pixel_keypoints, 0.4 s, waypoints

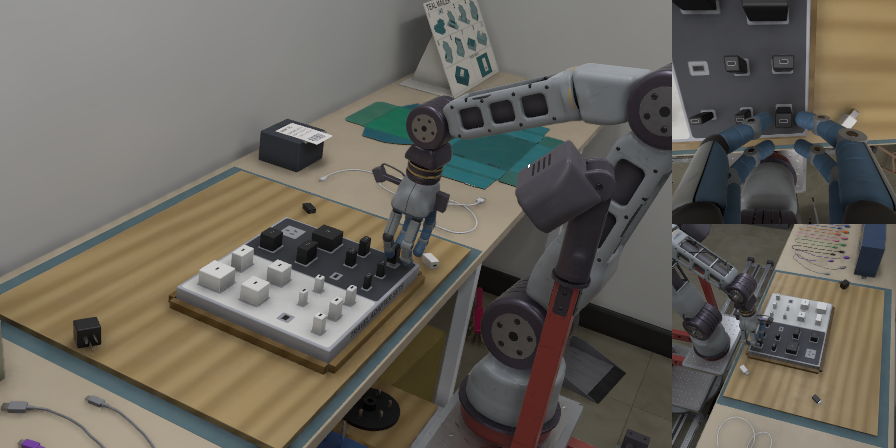R 122 46 1508, -16 84 52, 49 -39 78, 25, tips 19 -20 147, 18 21 146, -18 20 147, -18 -19 146. Base. Camera 789, 11 -89 -45

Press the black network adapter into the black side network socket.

R581429499566525498572515491t500509500i500492500m500491500r500507500 B500500500
